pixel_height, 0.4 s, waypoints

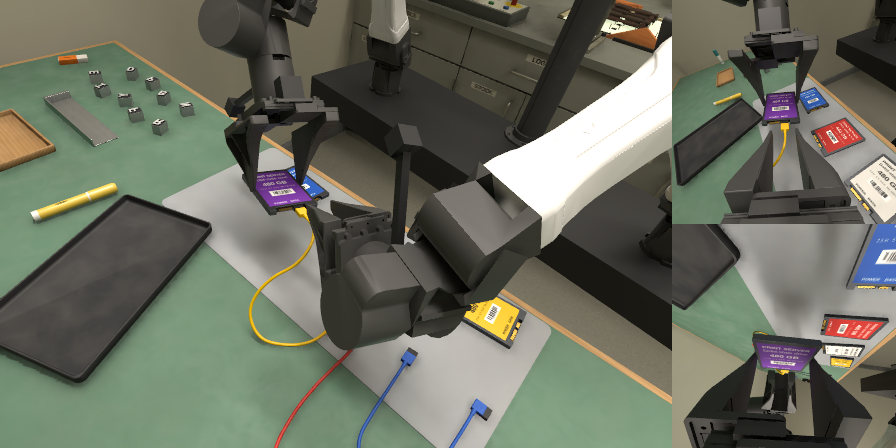R -47 365 457, 24 72 -66, 86 16 49, 69. L 19 328 363, -50 45 74, 86 15 49, 30. Camera 477, 7 69 72, 100 -10 0

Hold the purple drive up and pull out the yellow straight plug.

R275179112500500500490 L307211122501501502500
